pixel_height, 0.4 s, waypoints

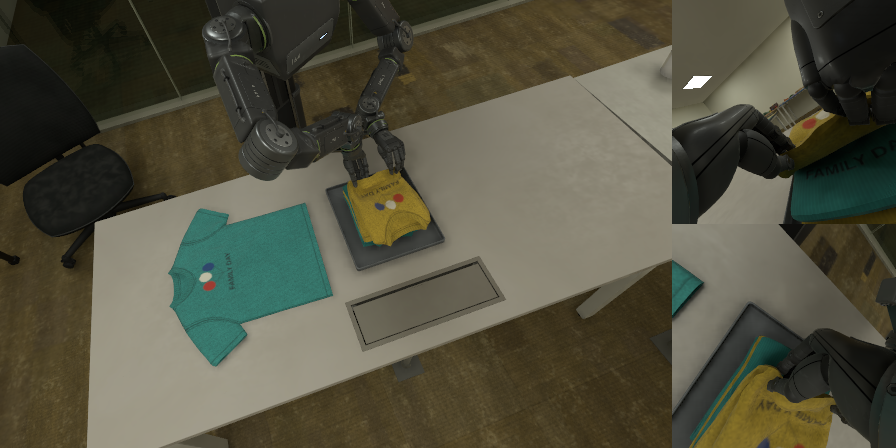R -28 892 729, 19 81 -56, -5 58 82, 1, tips 15 27 105, 18 41 105, 3 40 106, -11 39 102, -23 40 92. L 81 892 766, 19 81 -56, -44 58 68, 2, tips 7 -29 104, 18 -42 106, 4 -45 108, -12 -41 103, -23 -40 92. Base. Camera 997, -8 83 55, 100 10 0

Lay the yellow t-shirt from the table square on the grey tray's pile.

R353180101499503500499t502538479i497478488m502488493r500500500l500501500 L389169101499504500499t511463480i496522488m501515491r501503499l500500500 B500500500
